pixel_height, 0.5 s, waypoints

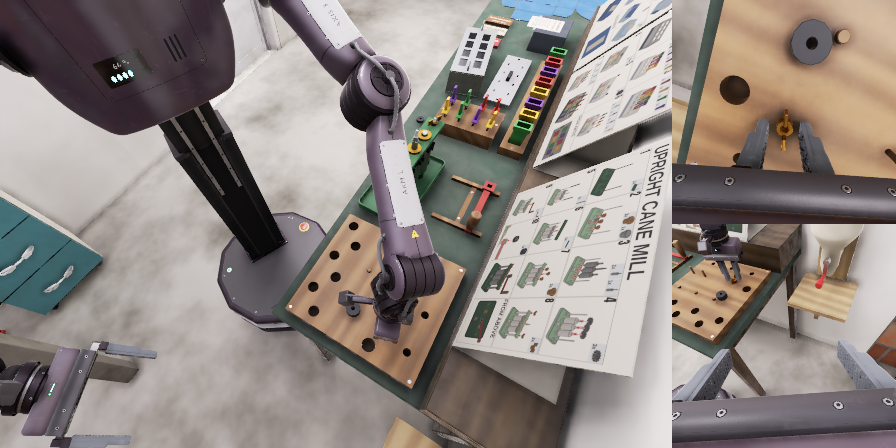R -372 554 26, 82 57 -4, -5 0 -100, 110. L 50 744 176, 0 100 0, 24 0 97, 31. Base. Camera 766, -8 86 51, 100 9 0

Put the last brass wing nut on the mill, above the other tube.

R135394213 L387322014500500500500 B500500500
